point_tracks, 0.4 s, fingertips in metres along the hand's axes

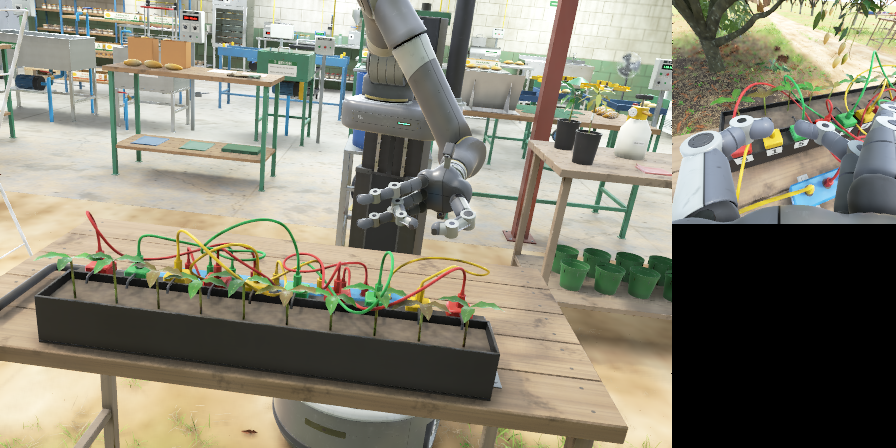R 160 8 1055, -41 57 -71, -91 -21 36, 25, tips 0 -25 158, 30 122 159, 0 23 160, -30 125 157. Base. Camera 572, 9 -94 -34
0: (440.8, 192.4, 1.140)
1: (434.2, 230.0, 1.047)
2: (410.7, 224.8, 1.063)
3 thumb: (0.000, -0.025, 0.158)
4 index: (0.030, 0.122, 0.159)
5 middle: (0.000, 0.023, 0.160)
6 ring: (-0.030, 0.125, 0.157)
base: (0.000, 0.000, 0.000)

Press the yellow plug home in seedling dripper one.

0: (441.1, 216.7, 1.101)
1: (436.0, 259.2, 1.009)
2: (411.1, 253.5, 1.024)
4 index: (0.030, 0.126, 0.156)
6 ring: (-0.030, 0.124, 0.157)
